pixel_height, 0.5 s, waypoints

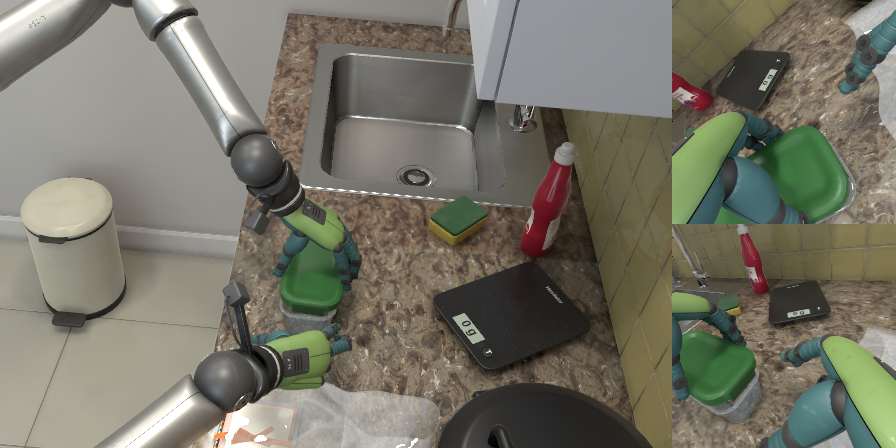R 3 922 738, -8 67 74, 99 -1 12, 96, tips 15 -12 123, 24 102 126, 6 106 125, -10 40 66, -22 39 59. L 22 925 863, -6 100 -2, -99 -6 10, 93, tips 15 8 124, 21 -101 126, 4 -100 126, -13 -100 123, -28 -106 101. Camera 1024, 4 69 73, 100 -6 0

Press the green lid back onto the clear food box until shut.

R297337102503502502500t500500500i500504499m500500500r500500500l500500500 L312280097500500500485t499465502i500519503m500510501r500506501l500500500
